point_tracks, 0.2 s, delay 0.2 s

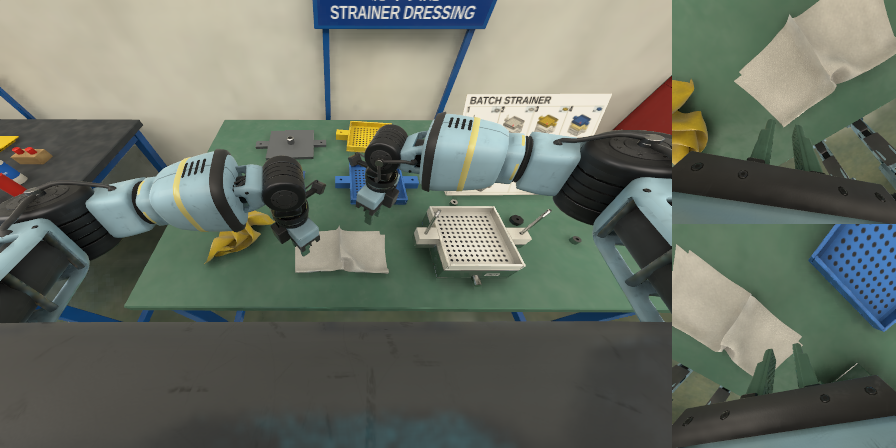R 97 -22 598, 0 58 81, 61 -64 46, 25. L -85 54 543, 1 58 82, 65 62 -44, 25. Base. Head 0 54. Camera 572, 0 -58 -81
0: (378.5, 182.2, 0.500)
1: (366.8, 220.3, 0.588)
2: (375.9, 209.7, 0.608)
10: (291.6, 215.2, 0.445)
11: (305.3, 251.4, 0.533)
12: (294.6, 239.2, 0.553)
base: (0.000, 0.000, 0.000)
head: (-0.001, 0.951)

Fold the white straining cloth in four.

0: (383.5, 188.6, 0.488)
1: (372.9, 227.4, 0.574)
2: (377.9, 214.5, 0.598)
10: (289.3, 209.4, 0.454)
11: (301.0, 247.3, 0.540)
12: (295.1, 233.1, 0.564)
head: (-0.003, 0.950)
